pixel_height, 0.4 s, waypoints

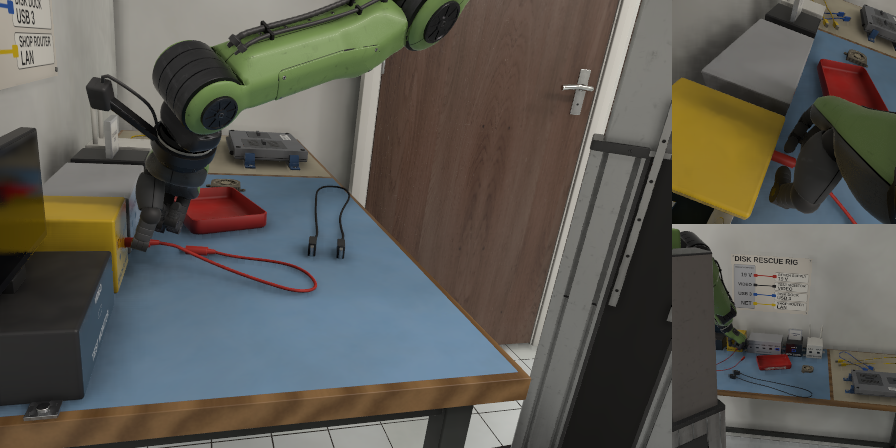R -210 240 542, -24 95 -21, -21 16 96, 10, tips 16 29 106, 18 64 108, 6 44 65, -10 42 58. Base. Camera 268, 3 33 95, 100 -10 0

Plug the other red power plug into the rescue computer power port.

R143240037500499500503t500499500i499504499m500500509r500498508 B500500500
